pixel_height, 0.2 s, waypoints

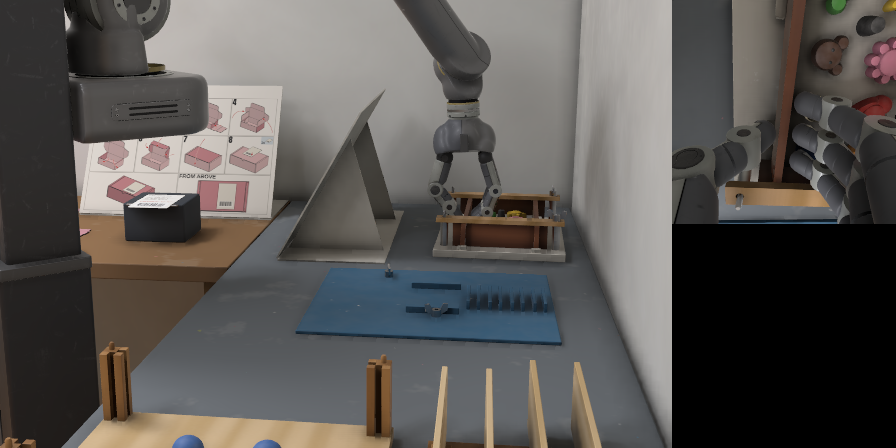R 239 389 1739, 5 100 -2, 99 -6 -13, 14, tips 0 -20 175, 30 17 178, 0 18 178, -30 17 178. Base. Camera 453, 0 23 97, 100 1 0

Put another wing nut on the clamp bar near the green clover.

R467203079500499499523t500486500i500514500m500514500r500514500 B500500500
